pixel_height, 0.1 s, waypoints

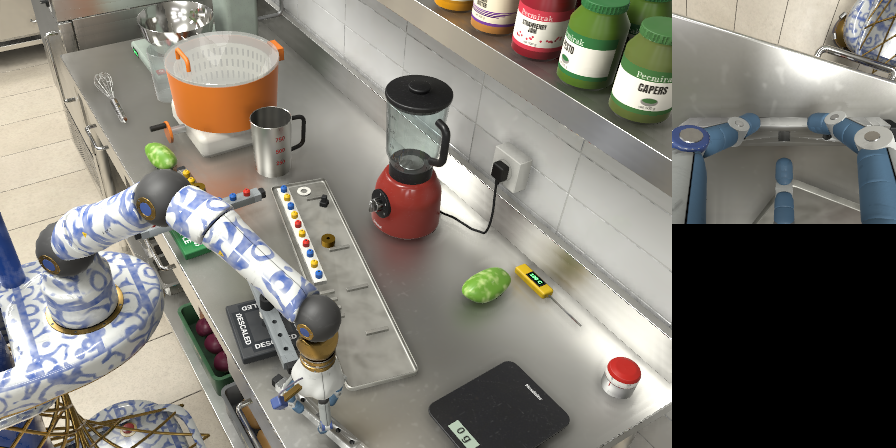R -13 1067 716, 0 100 -1, -27 1 96, 51, tips 0 -34 146, 29 17 146, -29 17 146. Base. Camera 1107, 1 65 76, 100 -2 0

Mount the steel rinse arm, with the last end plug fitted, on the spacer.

R317417018500501500499t500500500i500500500m501500500 B500500500
